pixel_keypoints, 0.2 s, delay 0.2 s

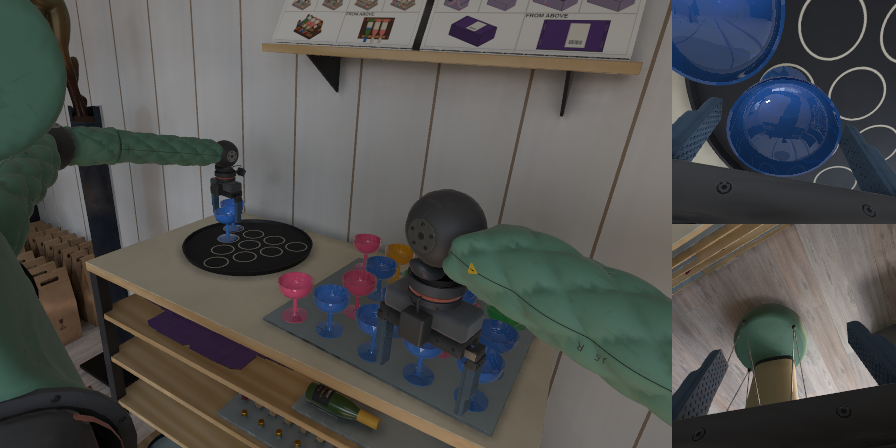R 109 199 541, -6 93 36, 72 29 -63, 110. L -373 -33 1427, -6 93 36, 78 27 -56, 108. Base. Camera 611, 6 -93 -37

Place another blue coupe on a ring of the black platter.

R596607499 L390427495 B500500500
